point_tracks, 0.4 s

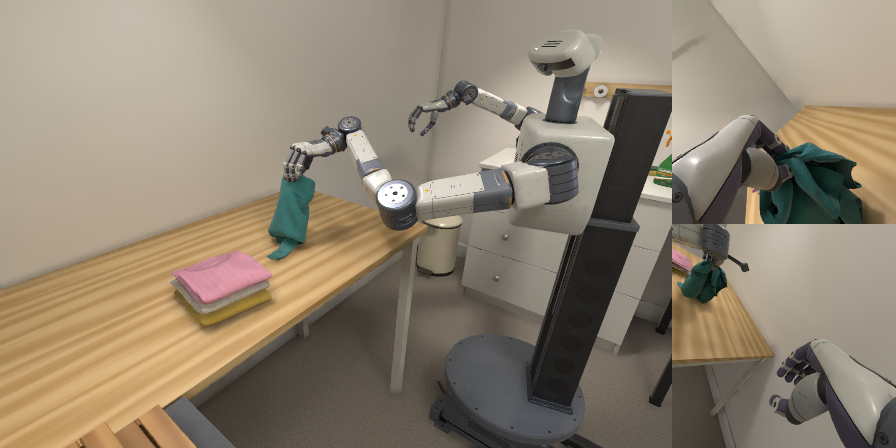R 315 -359 1443, -39 84 37, -92 -33 -21, 27, tips 15 26 124, 21 67 125, 4 68 126, -12 68 122, -27 70 109. L -131 -136 1087, -46 88 14, 74 29 60, 3, tips 15 -35 125, 21 -54 127, 3 -53 126, -12 -48 121, -28 -49 109. Base. Camera 1315, 1 -91 -42
0: (432.1, 99.3, 1.398)
1: (422.2, 131.8, 1.448)
2: (411.6, 127.1, 1.438)
3: (0.015, 0.026, 0.124)
4: (0.021, 0.067, 0.125)
5: (0.004, 0.068, 0.126)
6: (-0.012, 0.068, 0.122)
7: (-0.027, 0.070, 0.109)
10: (308.4, 138.3, 1.070)
11: (293.0, 177.5, 1.093)
12: (286.5, 174.5, 1.080)
13: (0.015, -0.035, 0.125)
14: (0.021, -0.054, 0.127)
15: (0.003, -0.053, 0.126)
16: (-0.012, -0.048, 0.121)
17: (-0.028, -0.049, 0.109)
base: (0.000, 0.000, 0.000)

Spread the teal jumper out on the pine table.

0: (434.6, 100.1, 1.415)
1: (425.0, 132.2, 1.465)
2: (414.4, 127.7, 1.457)
4: (0.021, 0.068, 0.125)
5: (0.004, 0.068, 0.125)
7: (-0.028, 0.069, 0.109)
10: (320.1, 147.7, 1.123)
11: (305.4, 184.9, 1.147)
12: (300.1, 182.6, 1.135)
13: (0.020, -0.074, 0.106)
14: (0.019, -0.031, 0.116)
15: (0.005, -0.042, 0.120)
16: (-0.012, -0.045, 0.119)
